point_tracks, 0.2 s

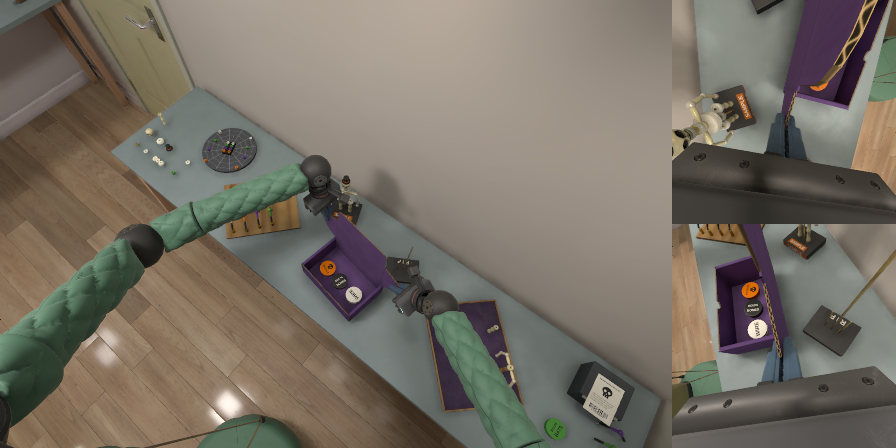R 177 190 1150, -41 -9 91, 77 -57 28, 2. L -26 -27 1226, 15 58 80, -73 61 -30, 2. Base. Camera 1266, 0 -45 -89
0: (418.3, 297.4, 1.041)
1: (391.4, 288.9, 1.146)
2: (396.7, 284.3, 1.153)
10: (320.3, 190.5, 1.130)
11: (324.4, 216.8, 1.223)
12: (329.5, 212.6, 1.230)
base: (0.000, 0.000, 0.000)

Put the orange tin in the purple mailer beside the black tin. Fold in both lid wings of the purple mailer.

0: (414.7, 300.3, 1.037)
1: (390.1, 289.5, 1.145)
2: (395.4, 285.8, 1.150)
10: (318.6, 192.3, 1.128)
11: (324.0, 218.0, 1.222)
12: (328.1, 213.8, 1.229)
